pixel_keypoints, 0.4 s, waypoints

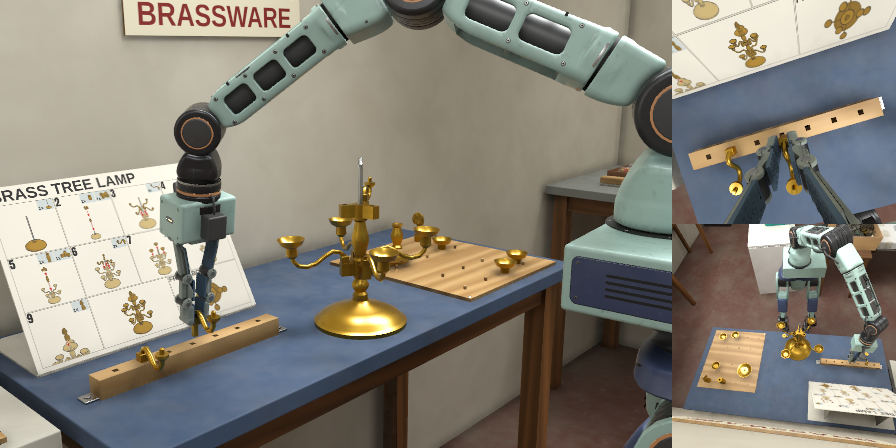R -217 129 1113, -9 94 32, 72 -16 68, 13. Base. Camera 460, -1 -97 -23

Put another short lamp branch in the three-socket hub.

R389464514385573523397571509 B500500500
